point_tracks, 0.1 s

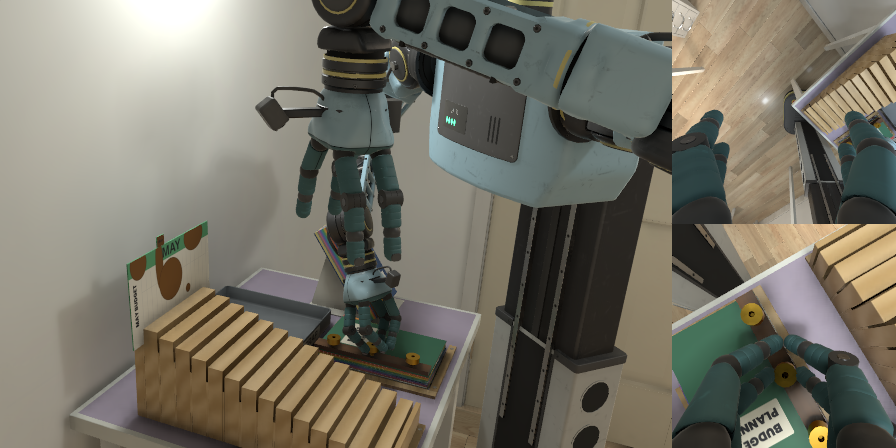R 77 212 1188, 24 97 0, -77 19 -61, 0, tips 18 -8 131, 19 8 131, -19 18 131, -19 -16 130. L 9 1 657, -6 94 33, -40 -33 86, 112, tips 19 66 131, 19 -66 131, -19 -66 131, -19 66 131. Base. Camera 663, 6 -94 -33
0: (362.3, 276.8, 1.187)
1: (382.3, 340.6, 1.194)
2: (374.1, 344.0, 1.182)
3: (0.018, -0.008, 0.131)
4: (0.019, 0.008, 0.131)
5: (-0.019, 0.018, 0.131)
6: (-0.019, -0.016, 0.130)
10: (351.5, 101.8, 0.617)
11: (318.6, 203.6, 0.714)
12: (373.8, 247.9, 0.601)
13: (0.019, 0.066, 0.131)
14: (0.019, -0.066, 0.131)
15: (-0.019, -0.066, 0.131)
16: (-0.019, 0.066, 0.131)
base: (0.000, 0.000, 0.000)

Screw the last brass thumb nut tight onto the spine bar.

0: (376.0, 279.6, 1.164)
1: (379.4, 345.6, 1.183)
2: (368.1, 345.8, 1.181)
5: (-0.019, 0.005, 0.126)
6: (-0.019, -0.006, 0.126)
10: (350.9, 101.4, 0.618)
11: (317.9, 203.2, 0.714)
12: (372.9, 247.3, 0.602)
